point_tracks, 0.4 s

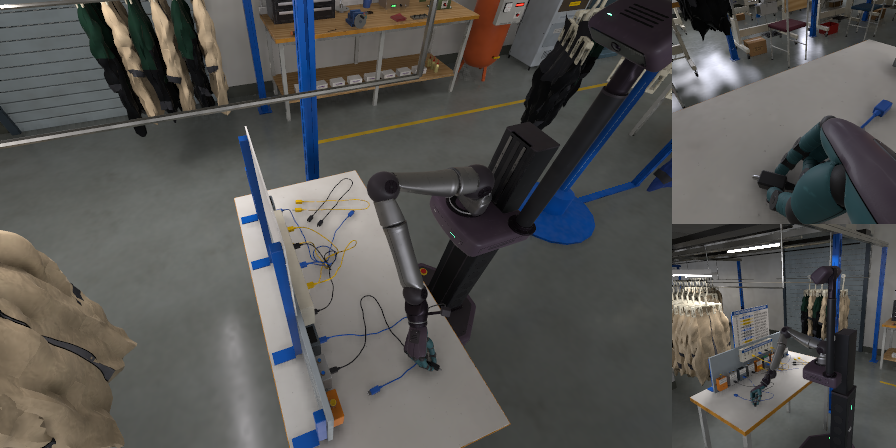R 307 449 1031, 51 77 39, -53 64 -56, 5, tips 15 32 124, 16 58 125, 6 44 65, -10 40 58, -21 40 53. Base. Camera 1087, 1 -65 -76
0: (415.3, 339.8, 0.984)
1: (432.2, 359.8, 1.038)
2: (429.4, 366.6, 1.024)
3: (0.015, 0.032, 0.124)
4: (0.016, 0.058, 0.125)
5: (0.006, 0.044, 0.065)
6: (-0.010, 0.040, 0.058)
7: (-0.021, 0.040, 0.053)
base: (0.000, 0.000, 0.000)

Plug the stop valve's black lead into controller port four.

0: (416.9, 337.3, 0.970)
1: (433.7, 358.4, 1.023)
2: (431.4, 363.9, 1.011)
3: (0.016, 0.038, 0.122)
4: (0.017, 0.052, 0.123)
5: (0.006, 0.044, 0.064)
6: (-0.010, 0.042, 0.057)
7: (-0.021, 0.041, 0.052)
